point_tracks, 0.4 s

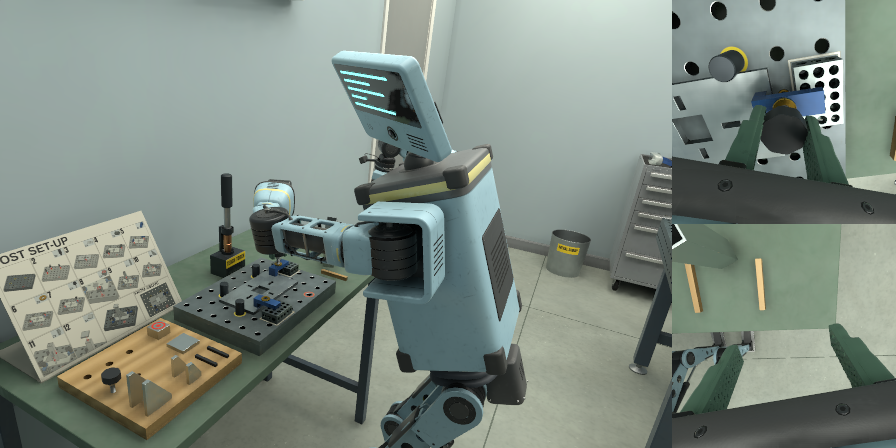R 142 -81 1693, -19 90 39, 31 -32 90, 81. L -185 95 1499, -6 94 35, 78 -17 60, 34. Base. Camera 719, 6 -93 -35
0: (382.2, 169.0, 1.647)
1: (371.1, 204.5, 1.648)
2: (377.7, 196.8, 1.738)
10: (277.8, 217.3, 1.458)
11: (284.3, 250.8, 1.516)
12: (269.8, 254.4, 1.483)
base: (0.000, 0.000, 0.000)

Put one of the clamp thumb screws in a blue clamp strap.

10: (277.7, 220.2, 1.461)
11: (283.0, 253.9, 1.516)
12: (271.1, 256.9, 1.489)
